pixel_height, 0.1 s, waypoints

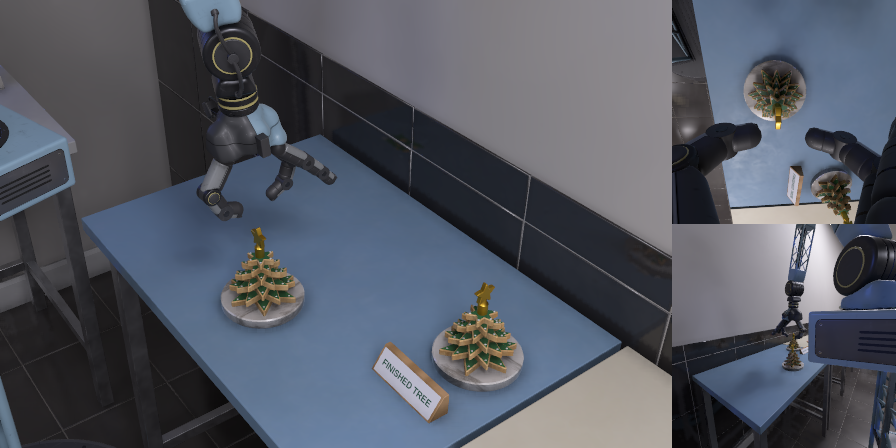R -131 780 1182, 7 100 5, 81 -9 58, 44, tips 0 -35 160, 30 120 161, 0 32 161, -30 122 159. Camera 971, 0 57 82, 100 1 0

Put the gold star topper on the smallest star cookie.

R244188210500500500518t500488513i500504496m500509511r500502498
